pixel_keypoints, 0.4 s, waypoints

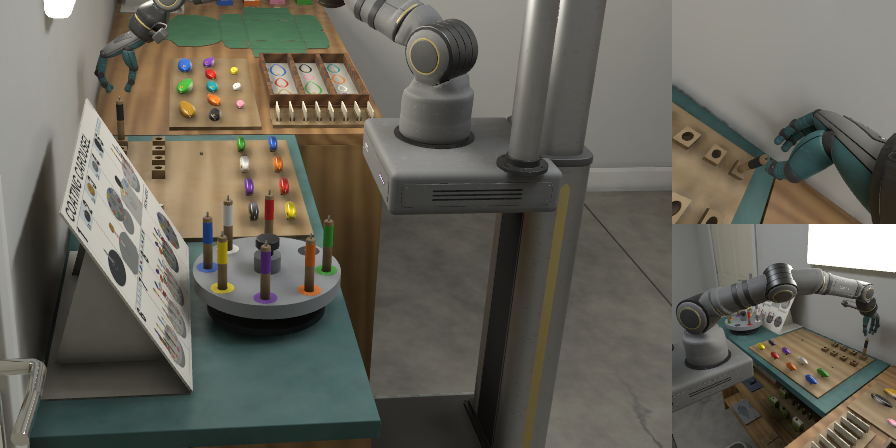R -432 -273 2051, -5 90 43, -100 -4 -2, 23, tips 13 21 104, 20 57 106, 5 57 105. Base. Camera 785, 5 -90 -43

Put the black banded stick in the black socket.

R282255514297342514273341514t500500500i500500500m500500500 B500500500
